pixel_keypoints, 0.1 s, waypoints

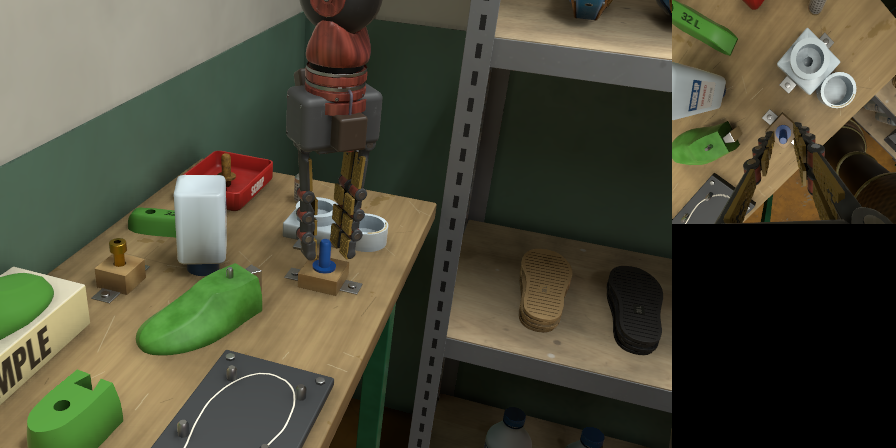R -11 16 825, -6 88 48, 90 -16 41, 30. Camera 465, 6 -88 -47

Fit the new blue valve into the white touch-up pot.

R495378499482523508498518493
